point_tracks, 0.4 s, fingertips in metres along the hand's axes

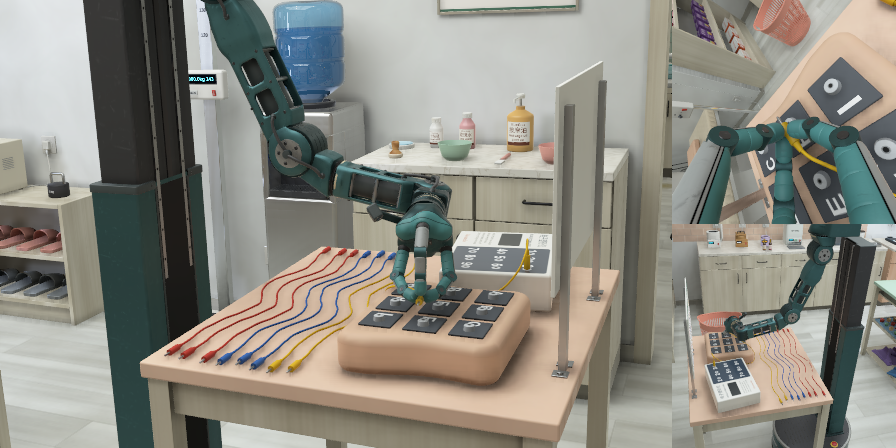R 131 106 1368, -11 81 -57, 14 58 80, 6, tips 0 -9 148, 11 6 150, -10 6 150. Base. Camera 552, -4 -97 -24
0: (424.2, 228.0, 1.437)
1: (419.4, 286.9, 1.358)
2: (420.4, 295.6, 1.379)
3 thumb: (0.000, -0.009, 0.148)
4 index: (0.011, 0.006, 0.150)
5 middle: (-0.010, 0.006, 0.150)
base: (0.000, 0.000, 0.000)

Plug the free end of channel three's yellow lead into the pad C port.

0: (424.4, 211.1, 1.447)
1: (419.8, 270.2, 1.371)
2: (420.8, 277.0, 1.387)
3 thumb: (0.000, -0.007, 0.147)
4 index: (0.001, 0.000, 0.145)
5 middle: (-0.001, 0.001, 0.145)
